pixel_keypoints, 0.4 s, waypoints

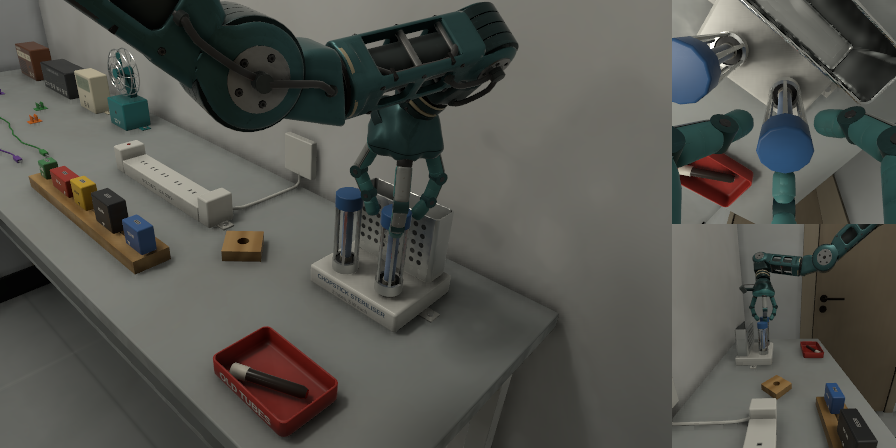R 80 -14 714, -5 86 51, 82 32 -47, 51, tips 0 -34 152, 29 17 152, -29 17 152. Base. Camera 1352, 4 -86 -51

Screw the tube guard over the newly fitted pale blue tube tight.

R569357502548476497570494506t500508501i494497500m506497500 B500500500
